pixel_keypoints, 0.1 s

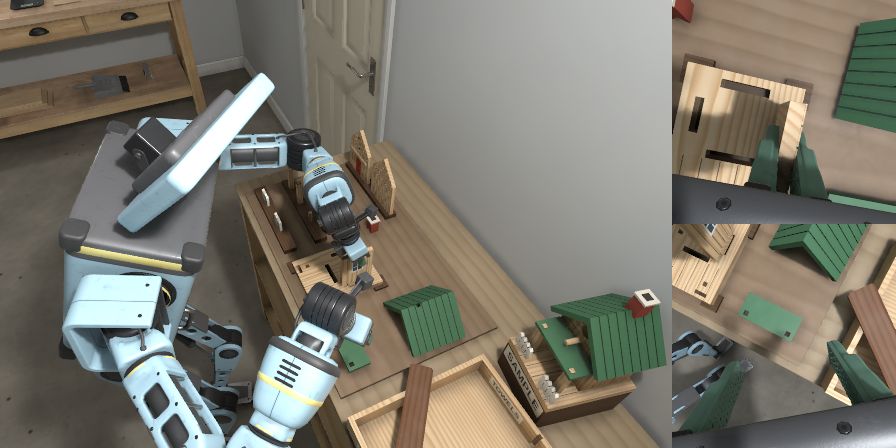R 24 218 937, 17 39 91, 90 32 -30, 80. L 64 94 1215, 30 54 79, 42 67 -62, 11. Base. Camera 1923, 0 -68 -73

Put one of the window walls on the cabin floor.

R501640500 L511517503525556504521548499 B500500500
